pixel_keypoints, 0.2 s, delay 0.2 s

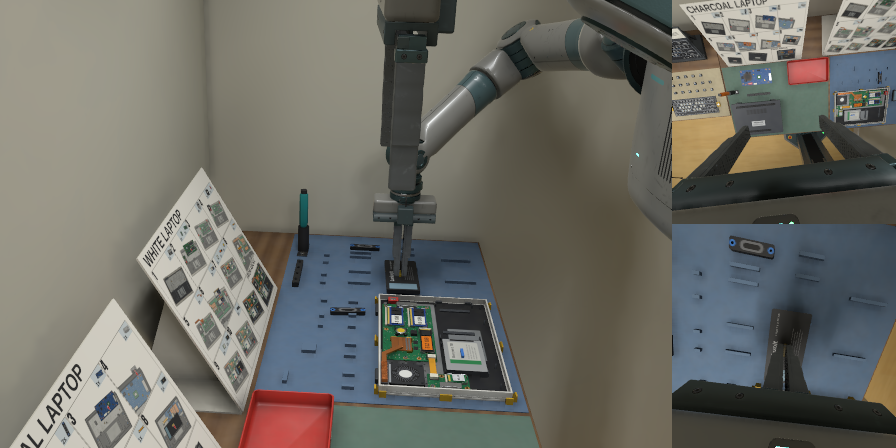R 139 97 1601, -3 92 39, 100 3 -1, 4. L 61 -70 746, -3 92 39, 0 -39 92, 128. Base. Camera 736, 3 -92 -39

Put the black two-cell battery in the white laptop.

R584477454575557455584558455 L567214500 B500500500
